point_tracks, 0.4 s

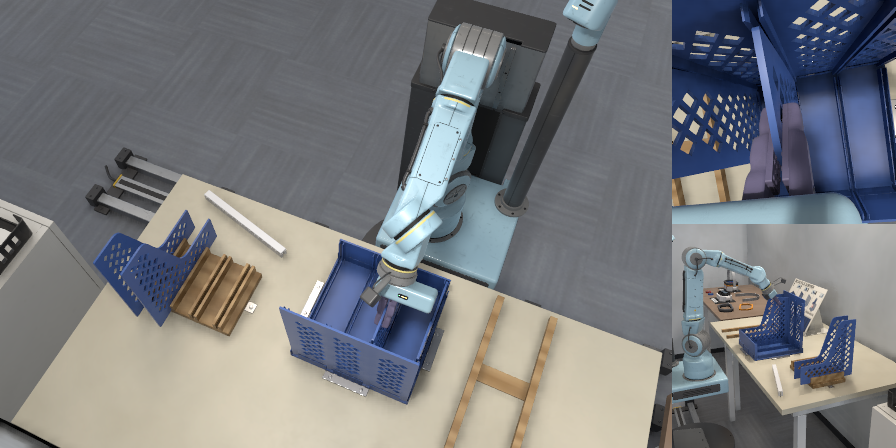R 84 171 1081, -23 88 41, -92 -34 21, 3. Base. Camera 1252, -1 -51 -86
0: (399.3, 260.7, 1.032)
1: (387.2, 319.9, 1.079)
2: (375.4, 315.2, 1.084)
base: (0.000, 0.000, 0.000)

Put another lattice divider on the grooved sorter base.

0: (399.8, 261.1, 1.032)
1: (392.3, 322.1, 1.077)
2: (371.2, 313.7, 1.085)
